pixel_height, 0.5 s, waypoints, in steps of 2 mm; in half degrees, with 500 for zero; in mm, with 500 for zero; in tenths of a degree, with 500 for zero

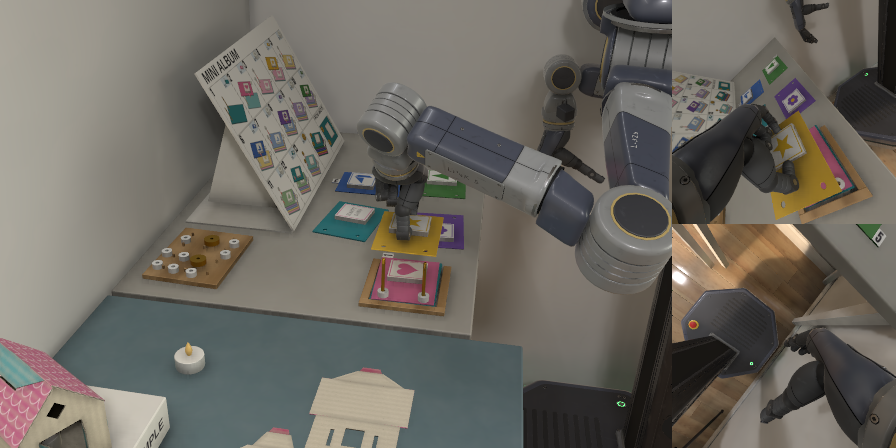R 463 640 1350, 62 76 -18, -76 64 9, 96, tips 15 -12 123, 21 106 124, 4 106 125, -13 107 122, -28 104 102. L 106 519 978, 0 100 0, -22 0 -98, 29, tips 16 -18 107, 16 -77 108, 6 -45 63, -10 -43 56, -22 -42 51. Base. Camera 1401, 0 46 89, 100 0 0

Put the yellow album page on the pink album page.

R571193381500500500500 L409233437500501500485t500492498i501509498m500500500r500501500l500500500 B500500500
